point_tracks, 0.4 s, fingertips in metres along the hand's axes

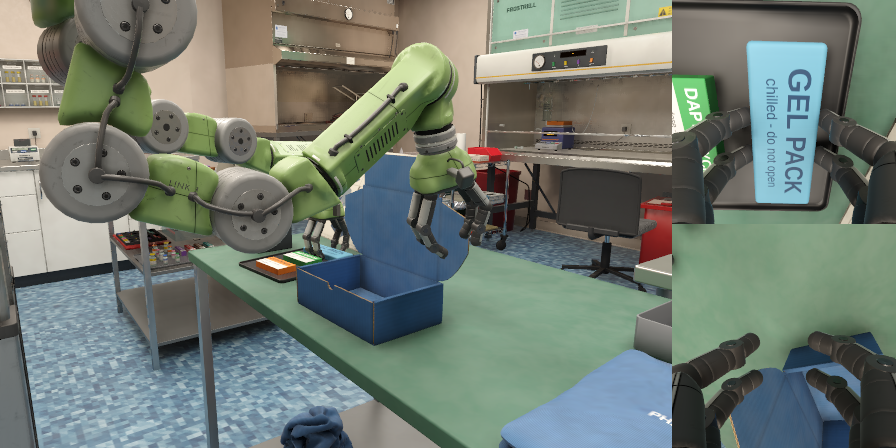R 183 25 802, 24 90 36, -93 32 -16, 39, tips 18 -27 147, 18 28 146, -18 27 147, -18 -28 147. L -23 73 1381, 1 98 21, 77 -15 62, 50, tips 19 33 146, 18 -33 146, -18 -33 146, -18 33 146. Base. Camera 383, -1 -98 -21
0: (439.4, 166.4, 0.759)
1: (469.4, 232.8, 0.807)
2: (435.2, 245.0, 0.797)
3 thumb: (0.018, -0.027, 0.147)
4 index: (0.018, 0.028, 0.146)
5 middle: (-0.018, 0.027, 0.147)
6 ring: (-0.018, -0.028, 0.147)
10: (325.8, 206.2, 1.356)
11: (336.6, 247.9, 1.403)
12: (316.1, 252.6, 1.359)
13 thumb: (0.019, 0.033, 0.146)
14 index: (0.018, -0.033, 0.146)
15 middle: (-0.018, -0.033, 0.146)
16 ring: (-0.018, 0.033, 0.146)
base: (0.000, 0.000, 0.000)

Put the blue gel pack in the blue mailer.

0: (439.4, 166.3, 0.759)
1: (469.4, 232.7, 0.807)
2: (435.0, 245.0, 0.797)
3 thumb: (0.018, -0.028, 0.147)
4 index: (0.018, 0.028, 0.147)
5 middle: (-0.018, 0.028, 0.147)
10: (325.4, 205.0, 1.355)
11: (334.2, 247.3, 1.398)
12: (318.0, 250.9, 1.364)
13 thumb: (0.019, 0.026, 0.145)
14 index: (0.018, -0.021, 0.144)
15 middle: (-0.018, -0.021, 0.144)
16 ring: (-0.018, 0.020, 0.143)
